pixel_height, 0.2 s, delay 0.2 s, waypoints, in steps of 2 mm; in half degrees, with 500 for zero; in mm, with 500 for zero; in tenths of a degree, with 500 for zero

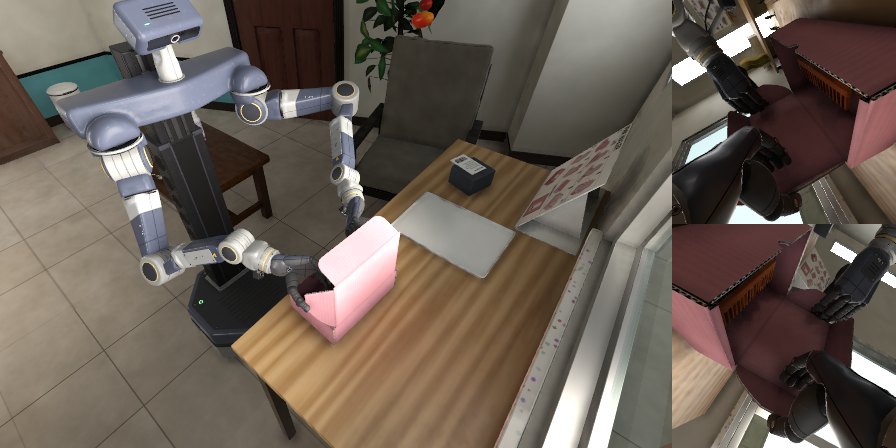R -56 671 438, 48 21 -85, 87 0 49, 49, tips 14 16 124, 21 79 126, 4 79 125, -12 80 122, -27 81 109. L 99 670 610, 77 21 -61, 62 -1 78, 39, tips 14 -12 124, 21 -65 126, 4 -67 125, -13 -68 122, -27 -70 109. Base. Camera 1621, -2 70 71, 100 2 0

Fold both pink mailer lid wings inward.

R317299475500500500499t501501500i500500500m500500501r500500500l500500500 L378242475499509500490t500499500i500510500m500508500r500508500l500508500 B500500500
